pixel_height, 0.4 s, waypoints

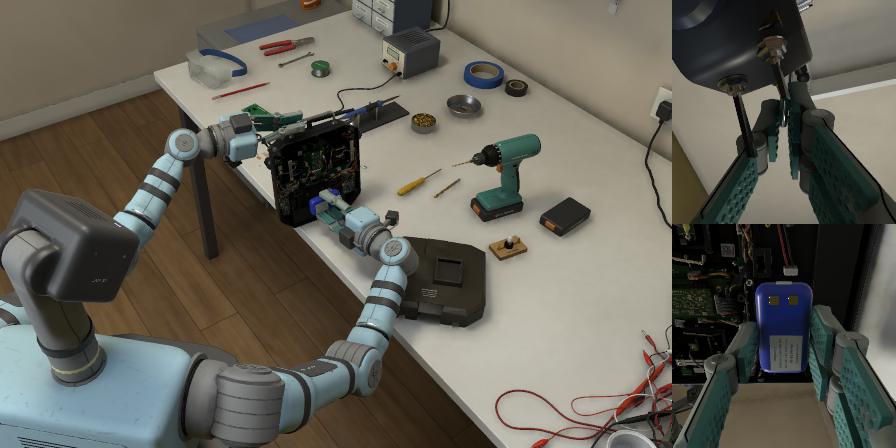R -12 964 1085, -59 14 80, 8 99 -12, 37. L -79 793 1138, 90 7 44, -41 -27 87, 5. Camera 1043, 0 68 73, 100 0 0

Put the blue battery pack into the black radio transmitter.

R323202077500500500463 L289121241489493496495
